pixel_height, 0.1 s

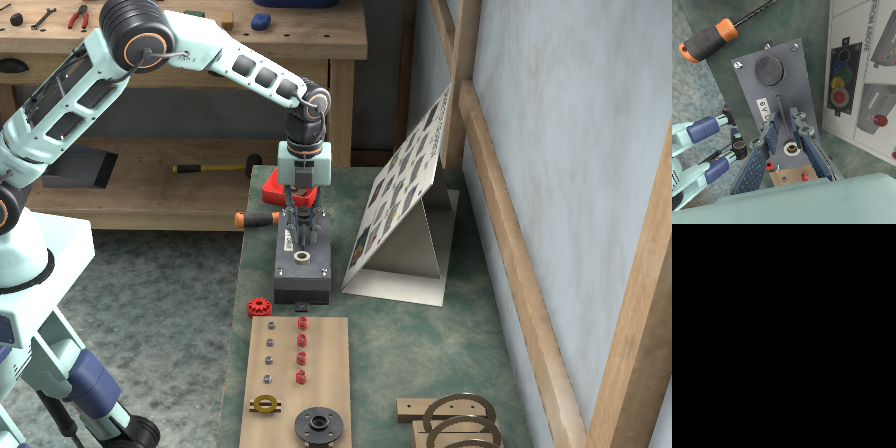R -37 965 1402, -1 100 0, 100 1 1, 22. Base. Camera 1051, 1 56 83, 100 -3 0

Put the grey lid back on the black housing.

R303228093500500500501 B500500500
